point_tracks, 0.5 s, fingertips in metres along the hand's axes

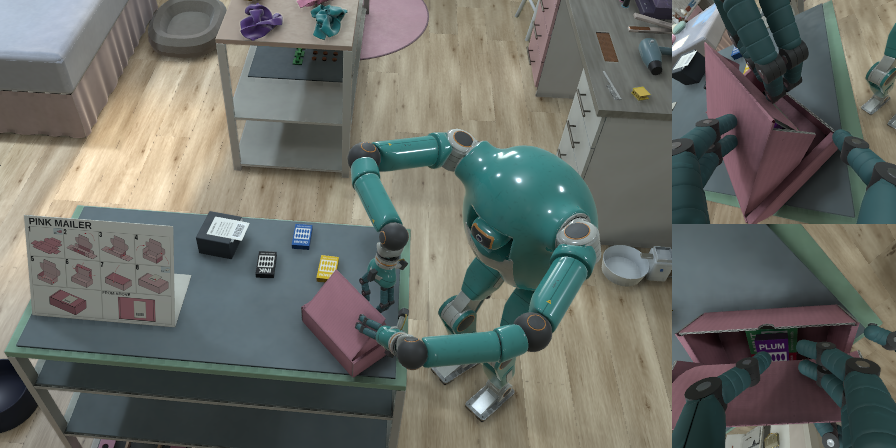R 98 214 1853, -20 78 59, 61 58 -55, 26, tips 0 -21 145, 12 20 146, -12 22 147. L 115 276 1802, -26 -10 96, 89 35 28, 96, tips 0 58 145, 12 -54 146, -12 -55 146. Base. Camera 2467, 0 -68 -73
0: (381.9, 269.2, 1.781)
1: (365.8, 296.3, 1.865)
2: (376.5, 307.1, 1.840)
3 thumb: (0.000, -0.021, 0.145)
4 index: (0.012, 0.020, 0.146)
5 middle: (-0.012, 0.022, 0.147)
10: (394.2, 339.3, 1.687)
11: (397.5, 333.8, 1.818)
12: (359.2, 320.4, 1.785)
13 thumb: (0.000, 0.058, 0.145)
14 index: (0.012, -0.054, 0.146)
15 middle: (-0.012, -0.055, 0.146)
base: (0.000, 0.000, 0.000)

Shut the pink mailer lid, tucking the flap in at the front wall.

0: (382.4, 269.9, 1.785)
1: (366.0, 297.0, 1.869)
2: (376.7, 307.9, 1.843)
3 thumb: (0.000, -0.022, 0.145)
4 index: (0.012, 0.021, 0.147)
5 middle: (-0.012, 0.023, 0.148)
10: (390.6, 336.2, 1.682)
11: (395.4, 336.1, 1.807)
12: (363.6, 321.8, 1.793)
13 thumb: (0.000, 0.053, 0.145)
14 index: (0.012, -0.048, 0.146)
15 middle: (-0.012, -0.048, 0.146)
